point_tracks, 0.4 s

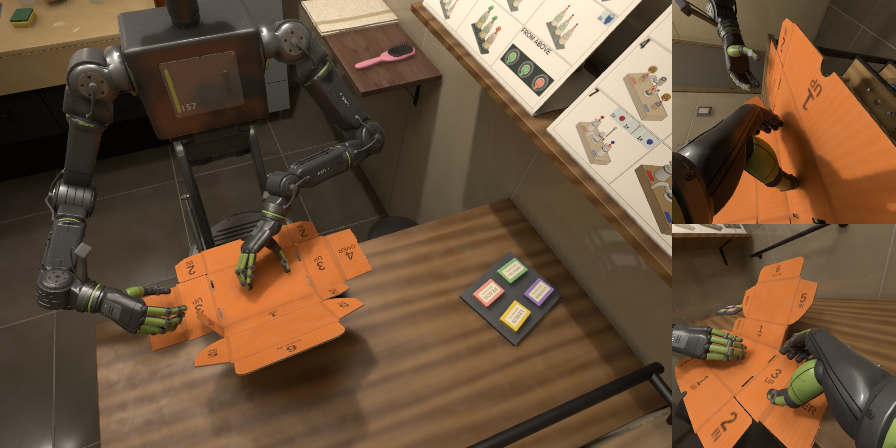R -362 170 930, 65 2 76, 67 47 -58, 60, tips 15 9 125, 21 84 125, 4 84 125, -13 85 122, -28 87 109. L -169 125 1023, 27 93 23, 86 -34 37, 85, tips 6 3 123, 16 -97 125, 3 -96 125, -12 -98 122, -28 -98 106. Base. Camera 1734, 3 -59 -81
0: (114.7, 307.5, 0.838)
1: (163.7, 289.9, 0.953)
2: (179.7, 310.7, 0.907)
3: (0.015, 0.009, 0.125)
4: (0.021, 0.084, 0.125)
5: (0.004, 0.084, 0.125)
6: (-0.013, 0.085, 0.122)
7: (-0.028, 0.087, 0.109)
10: (249.9, 228.4, 0.995)
11: (284.9, 266.2, 1.042)
12: (245.1, 282.8, 1.004)
13: (0.006, 0.003, 0.123)
14: (0.016, -0.097, 0.125)
15: (0.003, -0.096, 0.125)
16: (-0.012, -0.098, 0.122)
17: (-0.028, -0.098, 0.106)
base: (0.000, 0.000, 0.000)

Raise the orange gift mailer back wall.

0: (119.0, 268.4, 0.868)
1: (169.7, 263.5, 0.981)
2: (183.6, 277.6, 0.916)
3: (0.015, 0.004, 0.125)
4: (0.021, 0.088, 0.125)
5: (0.004, 0.089, 0.125)
6: (-0.013, 0.089, 0.122)
7: (-0.028, 0.092, 0.108)
10: (255.5, 232.0, 0.954)
11: (288.5, 265.2, 1.032)
12: (247.2, 283.4, 0.994)
13: (0.015, 0.005, 0.125)
14: (0.021, -0.099, 0.126)
15: (0.004, -0.099, 0.125)
16: (-0.012, -0.101, 0.122)
17: (-0.028, -0.100, 0.105)
base: (0.000, 0.000, -0.001)
